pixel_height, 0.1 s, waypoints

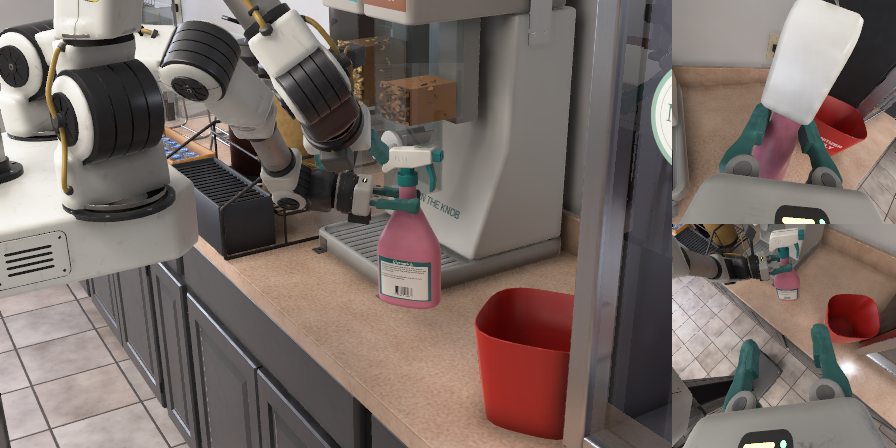R 9 317 1017, 20 62 75, 98 -11 -17, 58. L 105 491 1319, 99 13 -11, -11 -1 -99, 28. Camera 742, -1 37 93, 100 3 0

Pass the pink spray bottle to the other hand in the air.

R357141428488488501500 L404195264500519498472
